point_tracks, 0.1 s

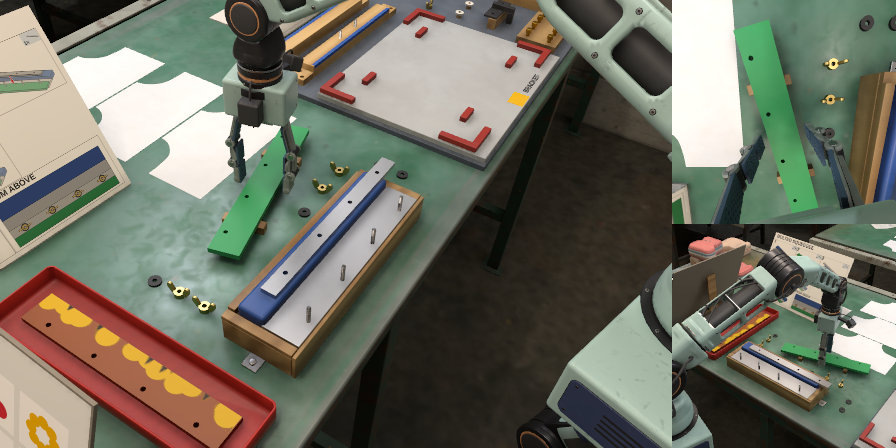R -117 -80 1012, -5 72 69, 96 23 -17, 70. Base. Camera 1520, 5 -71 -70
0: (260.6, 111.2, 0.928)
1: (236.8, 167.5, 1.019)
2: (289.2, 179.7, 1.004)
base: (0.000, 0.000, 0.000)

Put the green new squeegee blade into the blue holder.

0: (260.8, 112.3, 0.930)
1: (237.0, 168.3, 1.021)
2: (289.3, 180.6, 1.006)
